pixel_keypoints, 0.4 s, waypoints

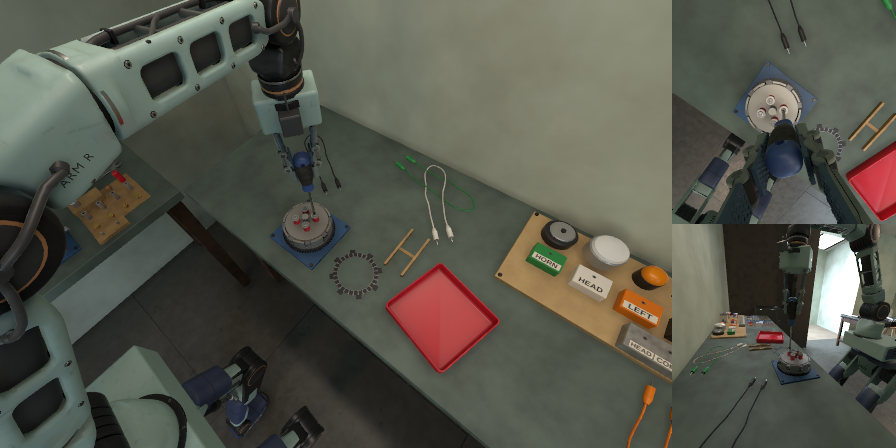R -64 -110 597, 8 52 85, 98 -21 4, 31. Base. Camera 689, -9 -53 -84

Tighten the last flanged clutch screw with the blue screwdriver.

R453345507459410522474424489 B500500500
